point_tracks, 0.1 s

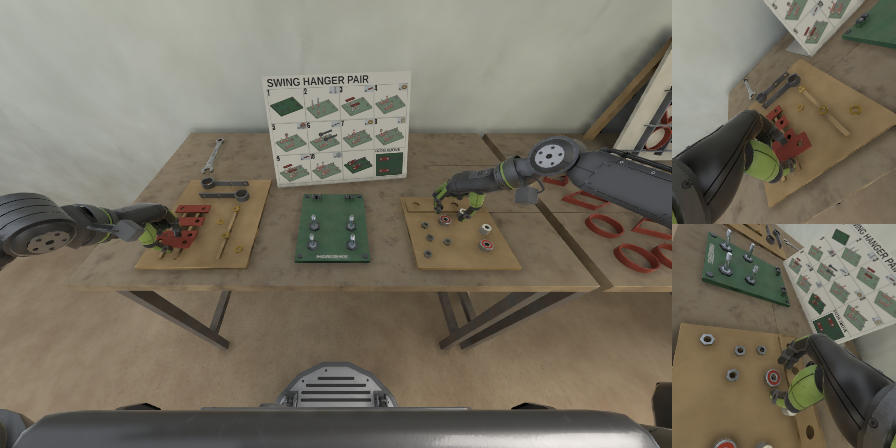R 295 -30 575, 1 64 77, -81 -44 38, 40, tips 15 19 125, 24 74 126, 6 74 125, -10 41 66, -21 39 59. L -371 39 507, 0 61 79, -9 79 -61, 11, tips 15 -30 124, 15 -68 126, 6 -45 63, -10 -42 56, -22 -41 51. Base. Head 0 50. Camera 462, 0 -64 -77
0: (471.4, 173.7, 0.483)
1: (461.9, 216.5, 0.564)
2: (438.3, 206.6, 0.587)
3: (0.015, 0.019, 0.125)
4: (0.024, 0.074, 0.126)
5: (0.006, 0.074, 0.125)
6: (-0.010, 0.041, 0.066)
7: (-0.021, 0.039, 0.059)
10: (133.5, 204.3, 0.412)
11: (167.2, 246.1, 0.498)
12: (174.6, 234.7, 0.517)
13: (0.015, -0.030, 0.124)
14: (0.015, -0.068, 0.126)
15: (0.006, -0.045, 0.063)
16: (-0.010, -0.042, 0.056)
17: (-0.022, -0.041, 0.051)
base: (0.000, 0.000, 0.000)
head: (-0.001, 0.871)

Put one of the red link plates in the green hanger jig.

0: (471.5, 173.7, 0.483)
1: (462.1, 216.5, 0.564)
2: (438.4, 206.6, 0.587)
5: (0.006, 0.075, 0.125)
6: (-0.010, 0.041, 0.065)
10: (159.3, 197.8, 0.408)
11: (189.7, 239.0, 0.497)
12: (195.4, 231.9, 0.508)
13: (0.016, -0.046, 0.120)
14: (0.017, -0.053, 0.122)
17: (-0.021, -0.041, 0.051)
